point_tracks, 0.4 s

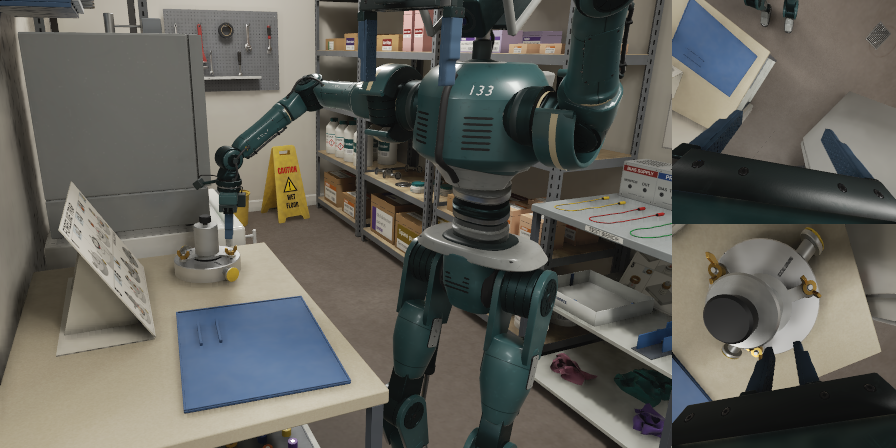R -297 24 1526, -5 96 29, -13 -29 95, 27. L 85 -184 670, 0 95 30, 71 22 -67, 110. Base. Camera 594, 0 -95 -31
0: (228.0, 189.6, 1.492)
1: (227.7, 234.2, 1.504)
2: (228.7, 229.0, 1.548)
10: (408.7, -35.2, 0.633)
11: (449.3, 74.5, 0.626)
12: (364.6, 70.8, 0.714)
base: (0.000, 0.000, 0.000)

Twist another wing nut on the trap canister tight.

0: (206.2, 184.7, 1.540)
1: (210.0, 228.0, 1.547)
2: (207.5, 224.3, 1.589)
10: (408.1, -35.0, 0.633)
11: (448.8, 74.6, 0.626)
12: (364.2, 71.0, 0.713)
